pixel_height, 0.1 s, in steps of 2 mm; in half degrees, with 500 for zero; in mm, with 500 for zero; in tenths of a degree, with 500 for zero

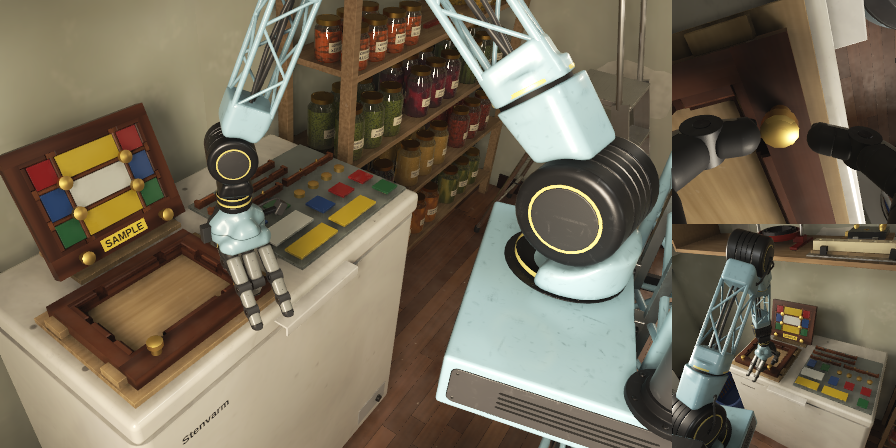R -153 732 819, 0 100 0, 56 0 -83, 31, tips 0 -28 158, 30 125 157, 0 26 160, -30 125 157. Base. Camera 1649, 2 58 81, 100 -4 0

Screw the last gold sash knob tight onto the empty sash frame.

R240280458500445500499t500500500i500500500m500500500r500500500 B500500500
